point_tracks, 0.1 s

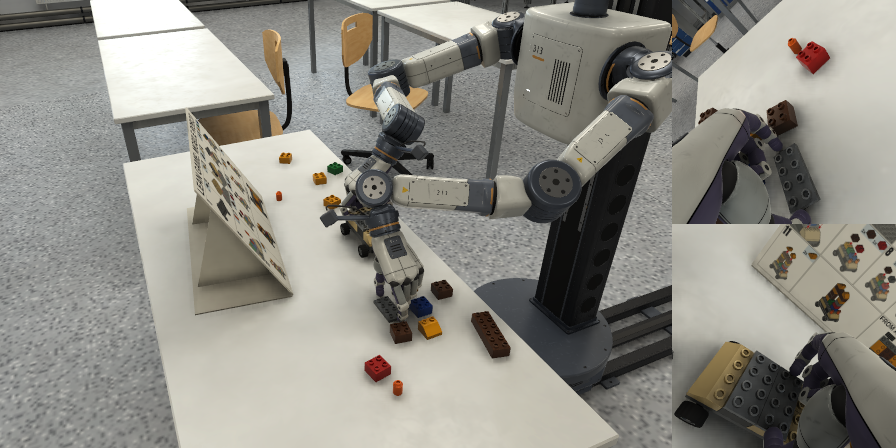R 69 -14 1230, 6 87 49, -92 25 -32, 37, tips 16 11 109, 15 81 108, 7 44 68, -10 41 61, -21 40 55. L 103 153 1036, 2 84 54, -41 -48 77, 44, tips 15 -7 120, 15 -87 121, 6 -44 74, -10 -40 66, -21 -39 59. Base. Camera 1455, -2 -85 -53
0: (363.4, 168.0, 1.171)
1: (376.6, 213.8, 1.239)
2: (354.1, 219.9, 1.221)
3: (0.016, 0.011, 0.109)
4: (0.015, 0.081, 0.108)
5: (0.007, 0.044, 0.068)
6: (-0.010, 0.041, 0.061)
7: (-0.021, 0.040, 0.055)
10: (391.7, 252.1, 0.972)
11: (381.1, 293.8, 1.061)
12: (397.6, 313.9, 1.011)
13: (0.015, -0.007, 0.120)
14: (0.015, -0.087, 0.121)
15: (0.006, -0.044, 0.074)
16: (-0.010, -0.040, 0.066)
17: (-0.021, -0.039, 0.059)
base: (0.000, 0.000, 0.000)

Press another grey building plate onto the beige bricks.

0: (362.4, 175.8, 1.182)
1: (372.7, 221.2, 1.248)
2: (356.2, 225.8, 1.235)
3: (0.015, 0.018, 0.111)
4: (0.016, 0.074, 0.109)
5: (0.006, 0.044, 0.069)
10: (390.0, 253.7, 0.972)
11: (379.9, 295.2, 1.061)
12: (396.2, 315.3, 1.012)
13: (0.015, -0.006, 0.120)
